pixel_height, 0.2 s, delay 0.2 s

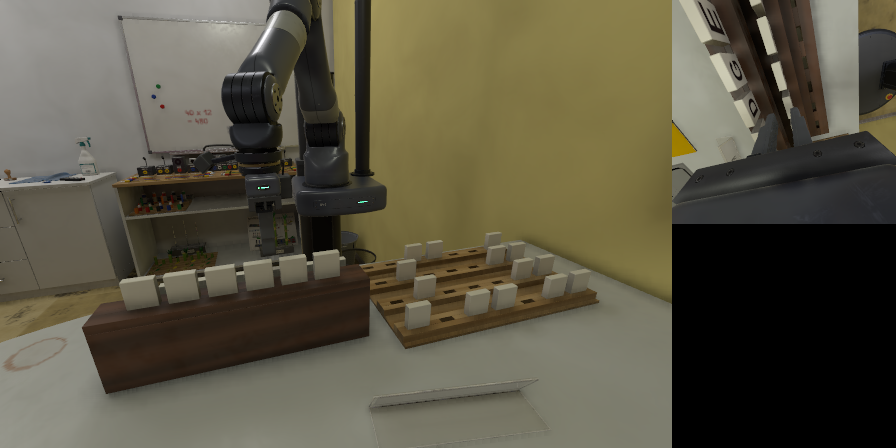R -119 191 464, 0 100 1, -27 -1 96, 21. Base. Camera 359, -1 32 95, 100 3 0

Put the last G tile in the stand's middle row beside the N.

R325242157500500499500
